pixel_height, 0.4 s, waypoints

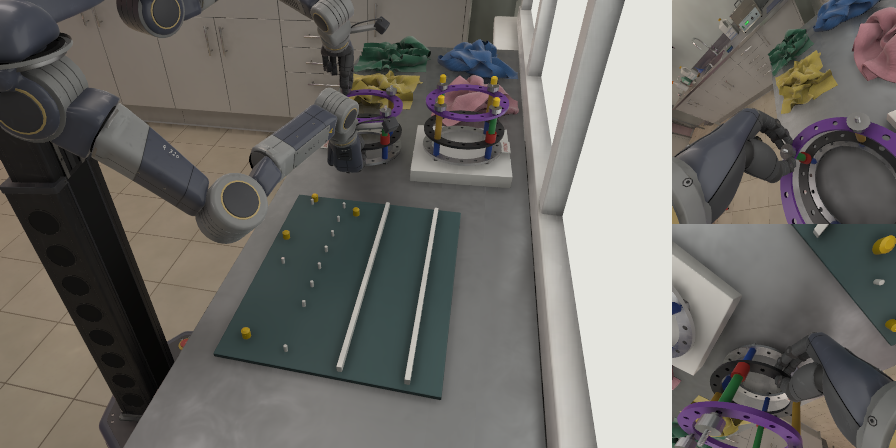R 28 588 1035, 19 30 93, -6 95 -30, 0, tips 15 39 123, 24 53 125, 6 53 126, -10 43 56, -22 42 51. L 2 500 1184, 0 100 0, -5 0 -100, 19, tips 15 -29 124, 24 -62 125, 6 -63 126, -10 -40 65, -21 -39 59. Base. Camera 641, -3 62 79, 100 4 0

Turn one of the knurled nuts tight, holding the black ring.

R358147052500500500500t501526488i497489496m498476482r500499500l500500500 L345085141500584500485t501493498i499504499m500505498r500500496l501499496 B500500500
